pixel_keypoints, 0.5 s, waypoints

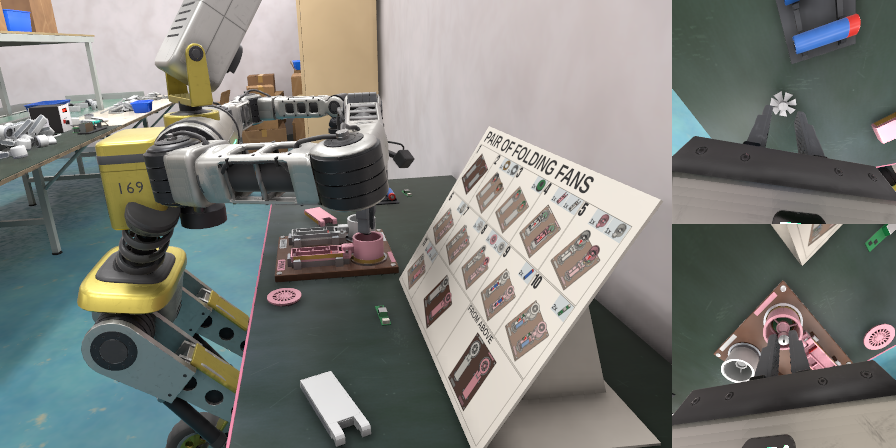R 57 1 961, 5 94 33, -44 32 -84, 15. L 22 -116 1430, 5 94 33, -44 32 -84, 32. Base. Camera 1155, -5 -94 -33

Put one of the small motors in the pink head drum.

R527421507533510504526518509 L505372499503440500511433500 B500500500
